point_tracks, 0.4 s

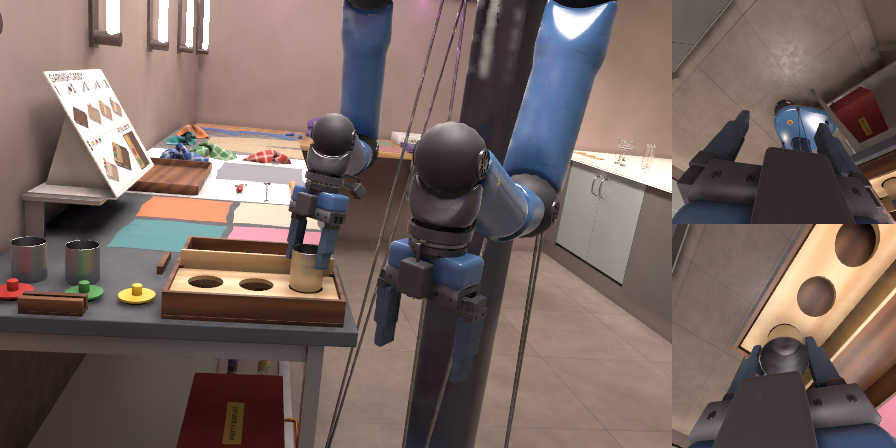R -51 60 1048, -21 97 13, -78 -24 58, 59. L 98 145 667, -10 96 26, -74 -25 63, 94. Base. Camera 1286, 10 -96 -26
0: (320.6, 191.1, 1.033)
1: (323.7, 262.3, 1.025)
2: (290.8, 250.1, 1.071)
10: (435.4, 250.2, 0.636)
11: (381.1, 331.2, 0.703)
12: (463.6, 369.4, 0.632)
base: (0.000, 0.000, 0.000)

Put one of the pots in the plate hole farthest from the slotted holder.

0: (320.1, 196.6, 1.036)
1: (321.9, 267.1, 1.029)
2: (291.6, 255.7, 1.072)
